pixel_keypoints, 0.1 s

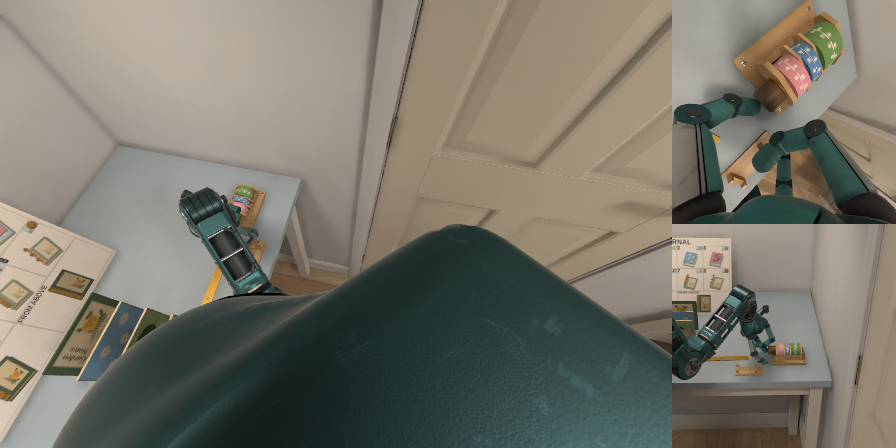R -246 -6 777, 27 0 96, 92 -31 -25, 49, tips 0 -38 143, -19 -11 99, -34 19 153. Base. Camera 728, 0 -46 -89

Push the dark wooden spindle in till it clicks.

R379486510399491507418482509t500503500i500500500m499500500 B500500500
